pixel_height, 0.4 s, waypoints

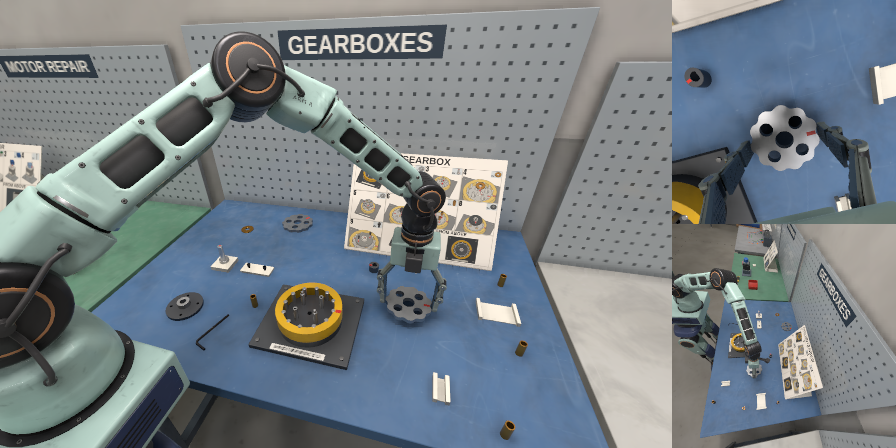R 154 548 511, 1 100 0, 96 -1 -27, 105. Base. Camera 584, -2 54 84, 100 3 0

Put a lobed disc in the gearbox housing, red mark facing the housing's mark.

R398277109500500500490 B500500500
